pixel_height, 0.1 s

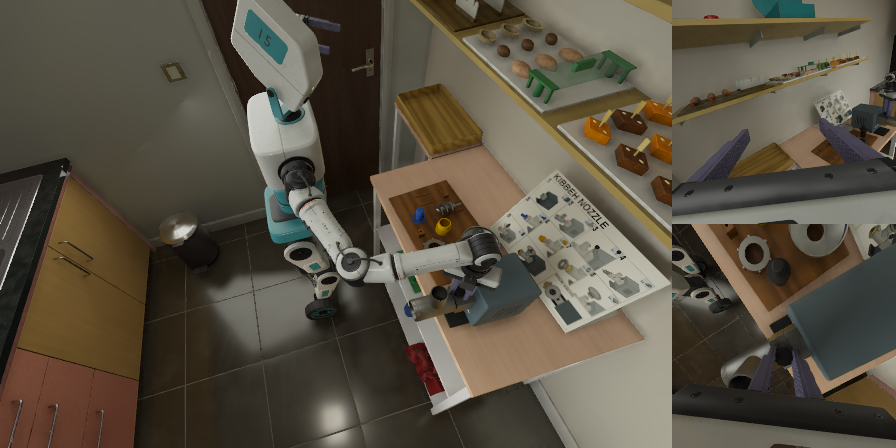R 273 913 365, 1 100 1, 91 0 -42, 28. L -69 552 1181, 95 17 -26, -28 6 -96, 128. Base. Camera 1075, -8 82 57, 100 10 0

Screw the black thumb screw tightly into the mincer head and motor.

R459291162500553500496 L331038523 B500500500
